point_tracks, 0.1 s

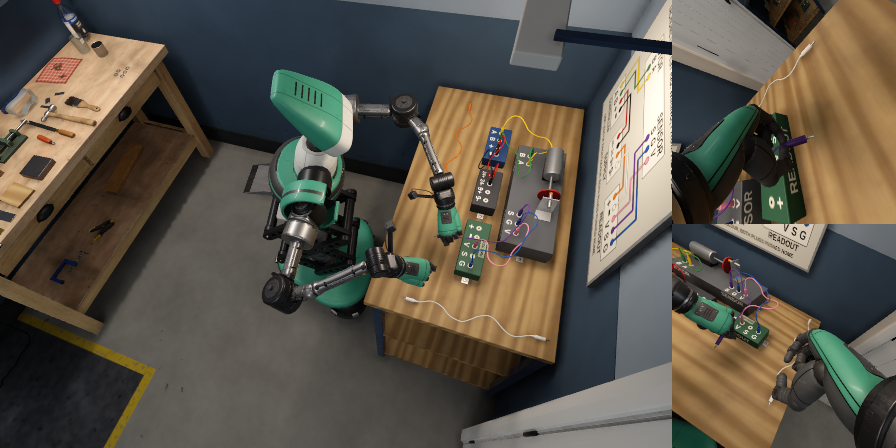R 238 128 1190, 15 16 98, 97 14 -18, 9, tips 18 30 107, 18 64 108, 6 44 74, -10 40 66, -22 39 60. L 393 48 1400, 40 46 79, 10 -88 46, 0, tips 16 -36 106, 19 -52 108, 7 -45 63, -10 -43 56, -22 -42 51. Base. Camera 1347, -11 -49 -86
0: (417.1, 263.8, 1.073)
1: (410.2, 265.5, 1.193)
2: (420.2, 267.0, 1.188)
3: (0.018, 0.030, 0.107)
4: (0.018, 0.064, 0.108)
5: (0.006, 0.044, 0.074)
6: (-0.010, 0.040, 0.066)
7: (-0.022, 0.039, 0.060)
10: (441.2, 220.8, 1.305)
11: (447.5, 234.3, 1.405)
12: (447.7, 239.4, 1.395)
13: (0.016, -0.036, 0.106)
14: (0.019, -0.052, 0.108)
15: (0.007, -0.045, 0.063)
16: (-0.010, -0.043, 0.056)
17: (-0.022, -0.042, 0.051)
base: (0.000, 0.000, 0.000)

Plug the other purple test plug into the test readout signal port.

0: (417.0, 263.8, 1.073)
1: (410.2, 265.5, 1.193)
2: (420.2, 267.1, 1.188)
3: (0.017, 0.029, 0.106)
4: (0.017, 0.064, 0.107)
7: (-0.021, 0.039, 0.060)
10: (438.5, 222.4, 1.303)
11: (450.8, 235.5, 1.393)
12: (450.8, 240.7, 1.384)
13: (0.018, -0.041, 0.104)
14: (0.020, -0.047, 0.105)
15: (0.007, -0.044, 0.063)
16: (-0.011, -0.042, 0.056)
17: (-0.021, -0.041, 0.051)
